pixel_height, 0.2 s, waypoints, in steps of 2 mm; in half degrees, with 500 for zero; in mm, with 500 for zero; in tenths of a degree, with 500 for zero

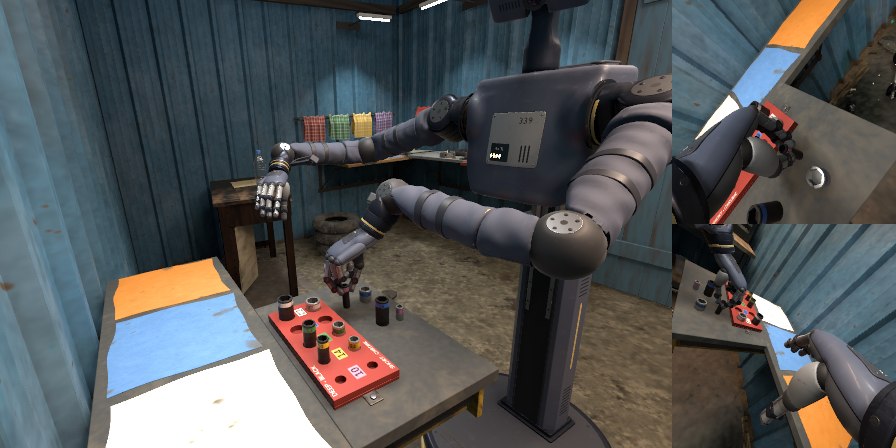R -171 255 948, -3 94 -34, -8 -34 -94, 96, tips 15 -12 123, 21 106 124, 4 106 125, -13 107 122, -28 104 102. L 2 357 699, 0 100 0, 99 1 13, 6, tips 15 -35 124, 25 -54 125, 6 -58 125, -10 -40 60, -21 -40 54. Base. Camera 1207, -2 29 96, 100 5 0

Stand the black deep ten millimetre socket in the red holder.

Rt500500500i500500500r500500500l500500500 L344283428500500500494t502483494i497509496m499510495r500499497l500500498 B500500500
